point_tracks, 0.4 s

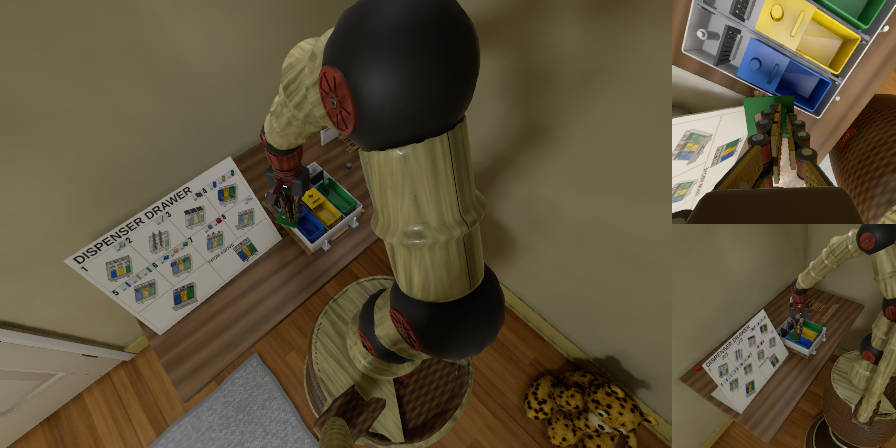R -116 -27 833, -3 54 84, 95 28 -15, 5. Base. Camera 860, 0 -49 -87
0: (288.8, 185.2, 0.732)
1: (288.9, 211.9, 0.835)
2: (297.3, 214.4, 0.831)
base: (0.000, 0.000, 0.000)

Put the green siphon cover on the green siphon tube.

0: (320.2, 158.1, 0.789)
1: (317.4, 185.7, 0.893)
2: (322.6, 189.1, 0.887)
